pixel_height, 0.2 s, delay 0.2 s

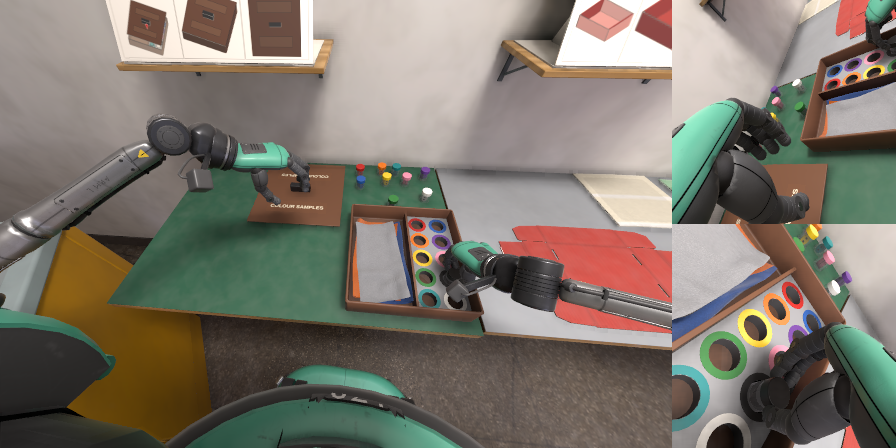R 283 503 246, 15 99 5, -17 -2 99, 24, tips 15 26 125, 24 65 126, 7 65 125, -10 43 56, -22 42 51. L -103 333 353, 22 97 10, -88 24 -42, 50, tips 15 -14 124, 21 -79 126, 4 -79 125, -13 -79 122, -28 -82 109. Base. Head 8 46. Camera 560, -1 78 62, 100 1 0

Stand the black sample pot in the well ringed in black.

R454272054500500500485t500507499i499496499m500498499r500500500l500500500 L289191227500500500501t500500500i500500500m500500500r500500500l500500500 B500500500 E500500
